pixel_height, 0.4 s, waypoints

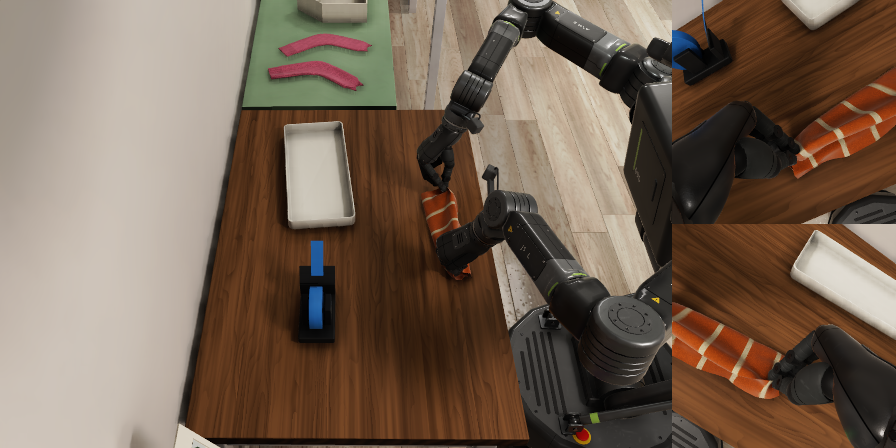R 228 1027 1064, 27 94 -20, -96 26 -10, 0, tips 16 43 124, 25 48 125, 6 47 125, -10 43 56, -22 42 51. L 240 1027 840, 25 94 23, 97 -26 -1, 0, tips 17 -42 125, 26 -51 126, 6 -45 123, -10 -43 56, -22 -42 51. Base. Camera 1078, -1 74 68, 100 1 0

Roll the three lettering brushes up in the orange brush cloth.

R448189028507505528500t506542472i490479489m497479485r500499500l500500500 L466266028490495527500t505455471i489525487m497516488r499500500l500500500 B500500500
